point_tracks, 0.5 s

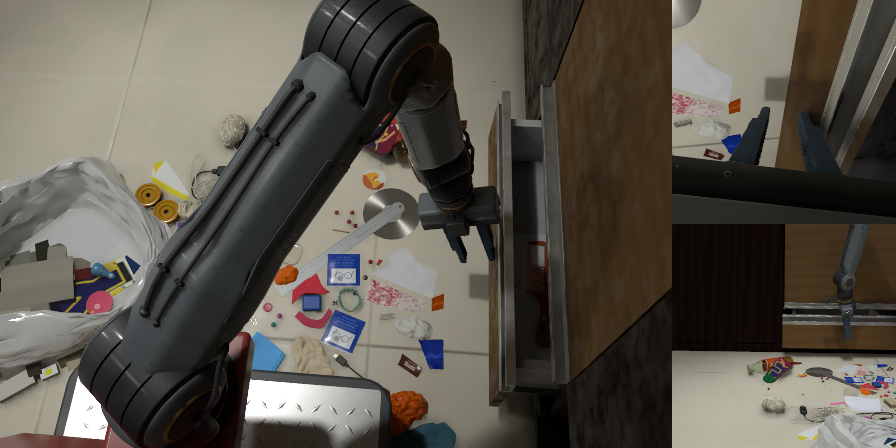R 256 53 1276, 36 56 74, 92 -9 -38, 40. Camera 1321, -5 -44 -90
0: (460.8, 214.5, 1.187)
1: (459.4, 253.5, 1.287)
2: (492.3, 251.2, 1.264)

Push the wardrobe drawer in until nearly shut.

0: (489.2, 215.7, 1.183)
1: (486.0, 254.7, 1.283)
2: (519.6, 252.2, 1.260)
